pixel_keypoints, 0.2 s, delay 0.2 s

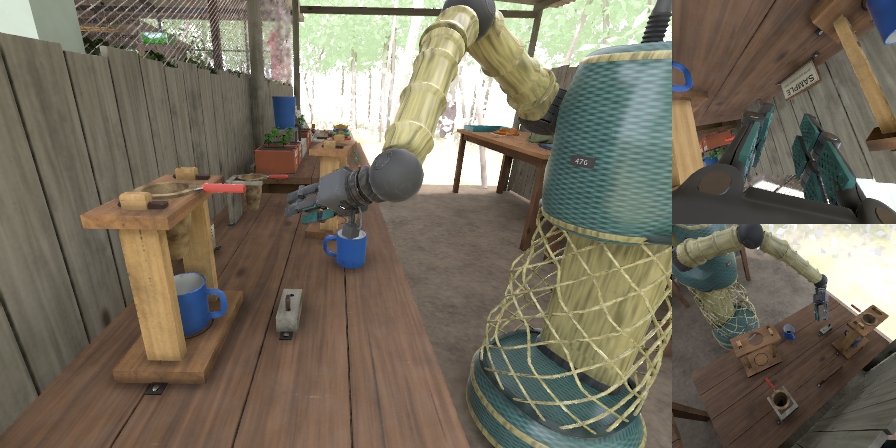R -70 -33 698, -72 19 66, -68 -34 -64, 34. Base. Camera 1187, 2 -93 -36

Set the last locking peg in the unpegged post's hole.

R510464492471496478453490464 B500500500
